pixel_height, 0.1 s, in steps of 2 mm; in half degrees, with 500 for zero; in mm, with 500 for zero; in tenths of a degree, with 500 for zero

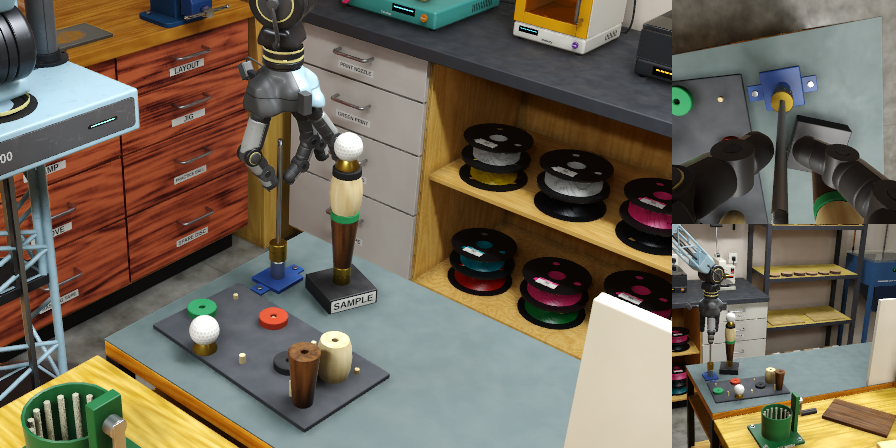R -55 687 1373, 0 100 1, 80 0 60, 13, tips 0 -20 175, 30 100 174, 0 16 177, -30 99 174. Base. Camera 1760, 2 49 87, 100 -4 0

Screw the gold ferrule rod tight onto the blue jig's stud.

R279172536500460500507t500496500i500519487m500503501r500518489 B500500500
